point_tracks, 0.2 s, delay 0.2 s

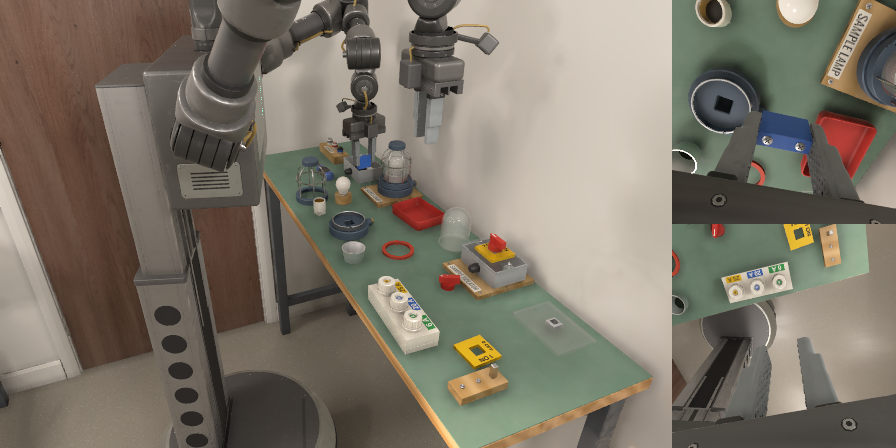R 143 -146 810, 2 87 50, 34 46 -82, 24. L 78 -181 1425, 2 87 50, 86 -27 43, 39. Base. Camera 1585, -2 -87 -50
0: (430.9, 53.4, 0.750)
1: (418.5, 127.0, 0.828)
2: (432.1, 135.9, 0.792)
10: (363.1, 116.6, 1.365)
11: (371.7, 156.0, 1.437)
12: (354.0, 160.5, 1.412)
base: (0.000, 0.000, 0.000)

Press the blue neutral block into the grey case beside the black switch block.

0: (430.7, 53.6, 0.749)
1: (418.3, 127.2, 0.827)
2: (431.9, 136.1, 0.791)
10: (361.0, 98.4, 1.461)
11: (363.7, 137.4, 1.526)
12: (357.9, 138.6, 1.518)
